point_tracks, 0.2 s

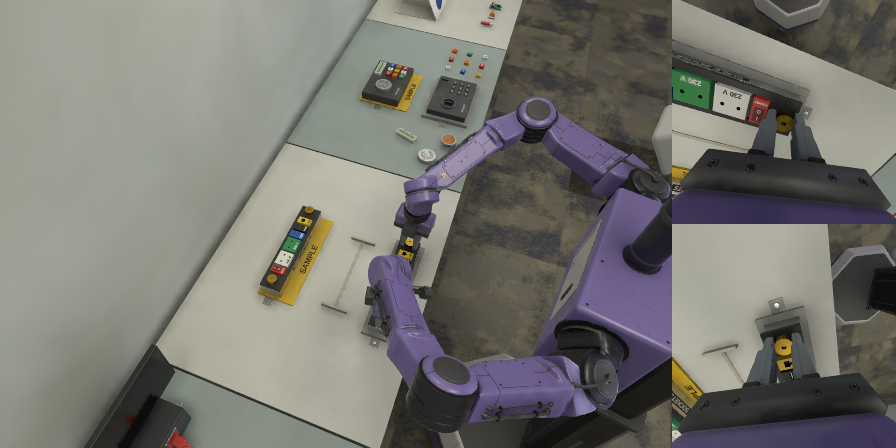R 202 48 1350, -1 59 80, 89 36 -26, 23. L 114 230 1214, 0 60 80, -21 78 -58, 24. Base. Camera 1178, 1 -59 -80
0: (415.3, 213.6, 1.254)
1: (401.8, 237.5, 1.356)
2: (416.6, 243.4, 1.344)
10: (385.3, 293.0, 1.118)
11: (379.8, 324.6, 1.202)
12: (382.7, 308.7, 1.227)
base: (0.000, 0.000, 0.000)

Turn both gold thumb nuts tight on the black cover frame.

0: (415.1, 213.8, 1.253)
1: (405.2, 235.6, 1.360)
2: (413.1, 245.5, 1.340)
10: (385.1, 293.5, 1.117)
11: (375.8, 321.8, 1.206)
12: (386.0, 311.9, 1.222)
